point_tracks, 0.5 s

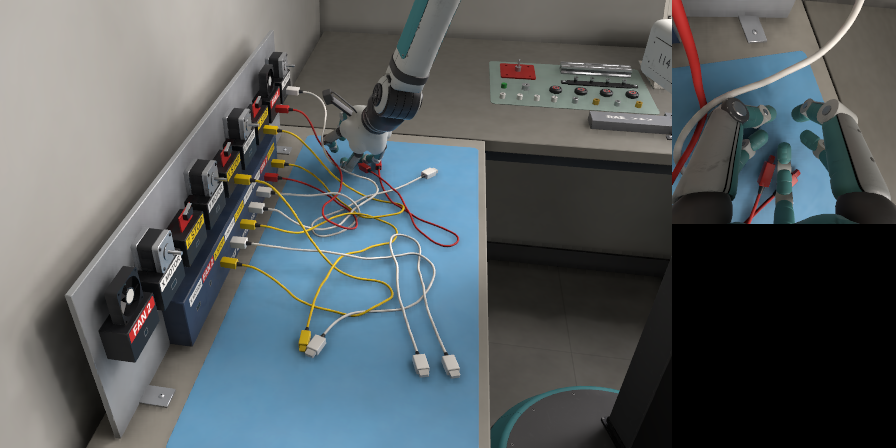R 26 -159 1329, -32 24 92, 94 1 33, 40, tips 0 -28 147, 26 -8 146, 17 23 146, -16 23 147, -27 -9 146. Camera 688, -1 -81 -59
0: (368.4, 125.5, 1.219)
1: (333.9, 146.6, 1.319)
2: (360.7, 148.0, 1.339)
3: (0.000, -0.028, 0.147)
4: (0.026, -0.008, 0.146)
5: (0.017, 0.023, 0.146)
6: (-0.016, 0.023, 0.147)
7: (-0.027, -0.009, 0.146)

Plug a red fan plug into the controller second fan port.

0: (374.5, 130.8, 1.216)
1: (339.2, 151.6, 1.316)
2: (366.3, 152.9, 1.336)
3: (0.000, -0.028, 0.146)
5: (0.018, 0.024, 0.147)
